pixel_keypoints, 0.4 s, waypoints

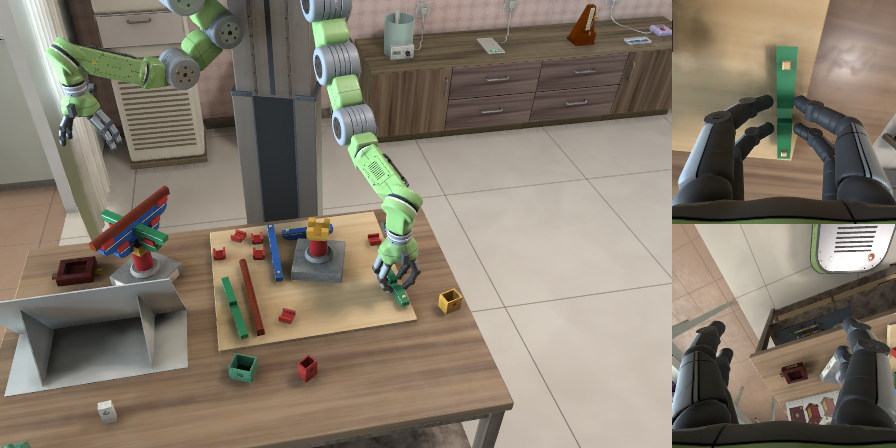R -686 -234 1719, 0 77 64, 99 10 -11, 126, tips 18 -74 147, 18 74 147, -18 74 147, -18 -74 147. L 151 147 1568, 0 77 64, 95 -19 23, 22, tips 18 18 147, 18 -20 147, -18 -20 147, -18 20 147. Base. Camera 1937, 0 -77 -64

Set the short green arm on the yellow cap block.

R244317500i500500500m500500500 L561532500563583499552586501t500492497i500512496m500512496r500488496 B500500500
